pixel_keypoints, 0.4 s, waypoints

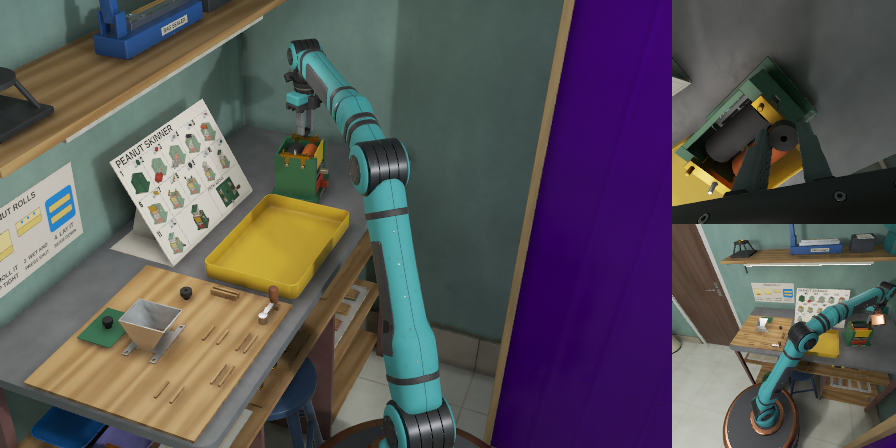R -89 -277 2250, -2 84 54, 65 -40 64, 26. Base. Camera 1146, 2 -84 -54

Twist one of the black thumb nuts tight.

R469298500465358504471355495 B500500500
